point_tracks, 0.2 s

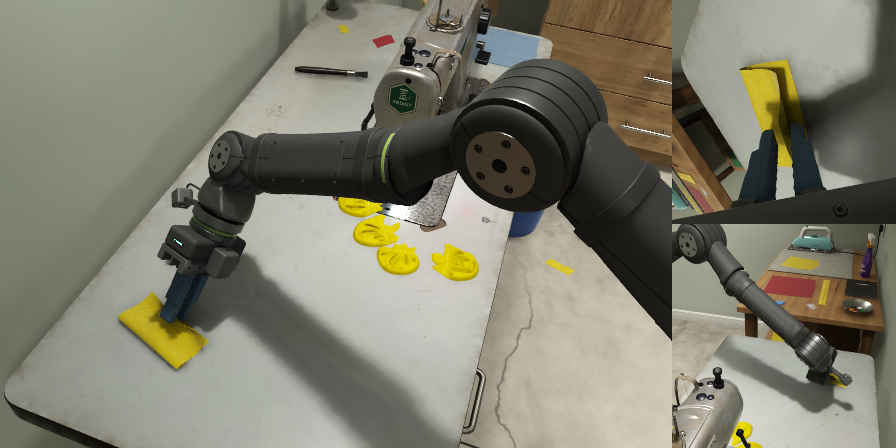R -217 118 843, -44 88 19, 45 3 89, 15. Camera 718, 5 -70 -71
0: (210.3, 232.6, 0.821)
1: (166.2, 311.3, 0.828)
2: (183.6, 309.0, 0.859)

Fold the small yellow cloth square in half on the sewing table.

0: (214.6, 215.7, 0.806)
1: (172.8, 296.1, 0.819)
2: (190.6, 293.1, 0.850)
